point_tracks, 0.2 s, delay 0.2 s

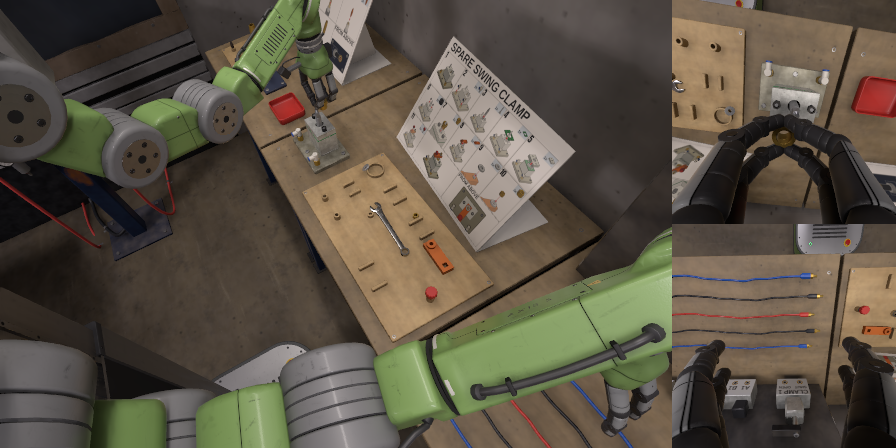R 305 178 493, 13 54 83, -46 -71 53, 126, tips 18 -74 147, 18 74 147, -18 74 147, -18 -74 147. L -37 -319 990, 14 54 83, -55 -65 52, 0, tips 19 6 146, 18 -6 146, -18 -6 145, -18 7 146. Base. Camera 817, -14 -54 -83
0: (617.1, 333.7, 0.394)
1: (621.5, 417.7, 0.454)
2: (530.9, 314.2, 0.533)
3: (0.018, -0.074, 0.147)
4: (0.018, 0.074, 0.147)
5: (-0.018, 0.074, 0.147)
6: (-0.018, -0.074, 0.147)
10: (311.7, 56.8, 0.891)
11: (318.5, 96.9, 0.995)
12: (322.7, 100.7, 0.985)
13: (0.019, 0.006, 0.146)
14: (0.018, -0.006, 0.146)
15: (-0.018, -0.006, 0.145)
16: (-0.018, 0.007, 0.146)
base: (0.000, 0.000, 0.000)

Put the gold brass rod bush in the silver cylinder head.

0: (617.4, 333.8, 0.394)
1: (621.7, 417.8, 0.454)
2: (531.1, 314.3, 0.533)
10: (307.6, 54.6, 0.901)
11: (314.6, 94.4, 1.006)
12: (318.6, 98.1, 0.995)
13: (0.018, -0.002, 0.142)
14: (0.018, 0.007, 0.141)
15: (-0.018, 0.004, 0.141)
16: (-0.018, -0.006, 0.140)
